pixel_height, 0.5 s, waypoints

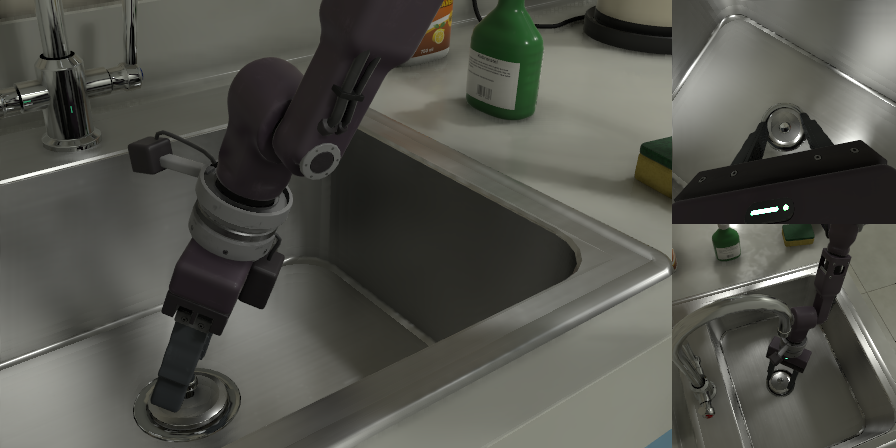R -128 435 515, -35 94 6, 15 0 99, 56. Camera 472, 0 50 87, 100 0 0

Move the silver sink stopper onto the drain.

R203291118499500501554
